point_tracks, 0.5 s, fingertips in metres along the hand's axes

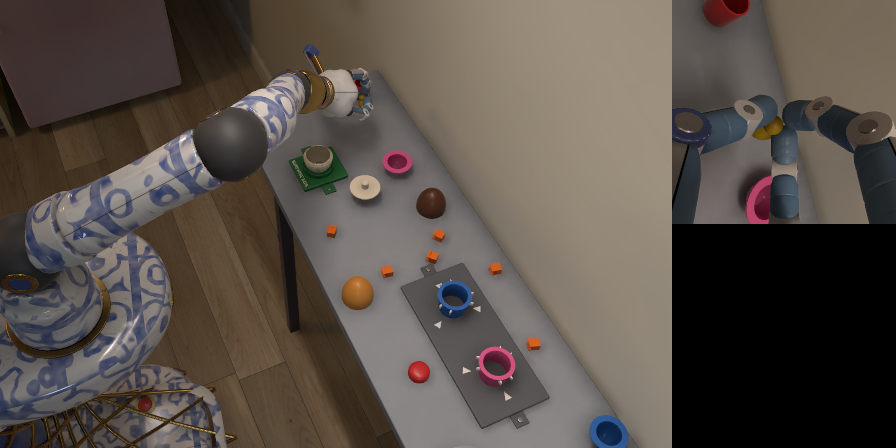R 52 -255 1493, 52 -13 84, 85 7 -52, 8, tips 0 -14 146, 7 4 144, -12 7 146. Base. Camera 1181, 0 -59 -81
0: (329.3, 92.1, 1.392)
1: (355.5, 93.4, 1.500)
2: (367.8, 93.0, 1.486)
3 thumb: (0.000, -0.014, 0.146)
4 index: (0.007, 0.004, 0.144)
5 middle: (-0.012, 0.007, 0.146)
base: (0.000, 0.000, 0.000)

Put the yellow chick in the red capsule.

0: (330.6, 79.5, 1.455)
1: (354.0, 79.9, 1.564)
2: (362.7, 79.0, 1.554)
3 thumb: (0.000, -0.009, 0.144)
5 middle: (-0.010, 0.002, 0.144)
